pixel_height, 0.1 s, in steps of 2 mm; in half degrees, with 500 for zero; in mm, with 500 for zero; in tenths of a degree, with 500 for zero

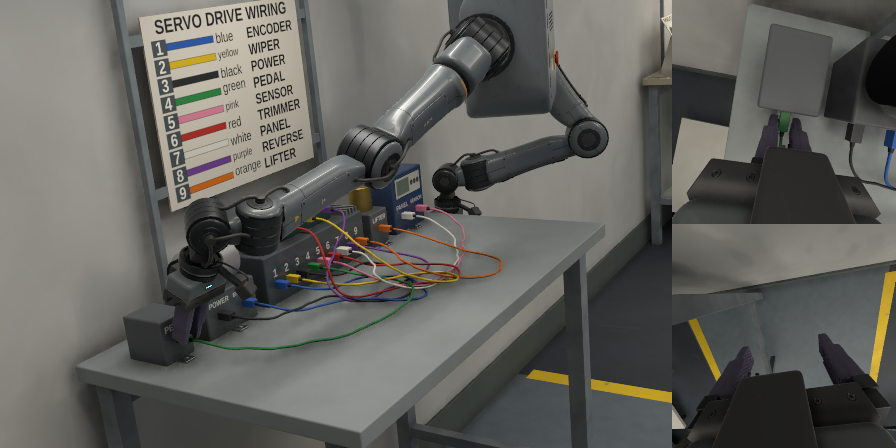R 213 744 2281, -8 100 4, 54 1 84, 94. L -311 537 1384, -34 91 24, 57 0 82, 19. Base. Camera 1411, -3 27 96, 99 11 0

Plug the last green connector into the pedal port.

R446253334 L188325443500500500500 B500500500
